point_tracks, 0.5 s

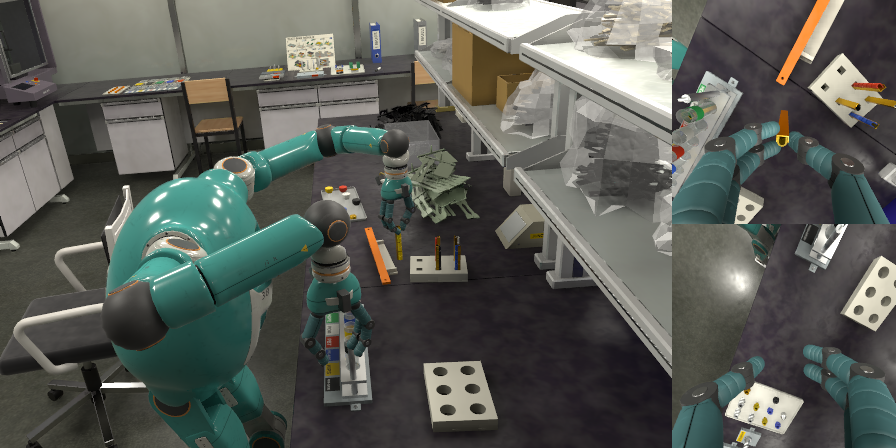R 6 212 984, 8 91 41, 88 -26 39, 42, tips 0 -30 146, 12 29 146, -12 29 147. L 169 7 1587, 9 90 43, 85 -29 44, 6, tips 0 12 145, 12 -13 147, -12 -11 147. Base. Camera 1702, -8 -91 -42
0: (332.2, 287.9, 0.935)
1: (321.7, 356.1, 0.972)
2: (354.5, 343.3, 0.996)
3: (0.000, -0.030, 0.146)
4: (0.012, 0.029, 0.146)
5: (-0.012, 0.029, 0.147)
10: (395.8, 184.4, 1.535)
11: (401.5, 224.1, 1.593)
12: (393.7, 227.0, 1.581)
13: (0.000, 0.012, 0.145)
14: (0.012, -0.013, 0.147)
15: (-0.012, -0.011, 0.147)
base: (0.000, 0.000, 0.000)

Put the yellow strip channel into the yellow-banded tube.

0: (332.0, 287.8, 0.934)
1: (321.7, 355.9, 0.972)
2: (354.3, 343.2, 0.996)
3: (0.000, -0.029, 0.145)
10: (383.5, 193.1, 1.454)
11: (389.5, 236.0, 1.505)
12: (381.6, 236.3, 1.507)
13: (0.000, 0.006, 0.143)
14: (0.012, -0.008, 0.144)
15: (-0.012, -0.006, 0.145)
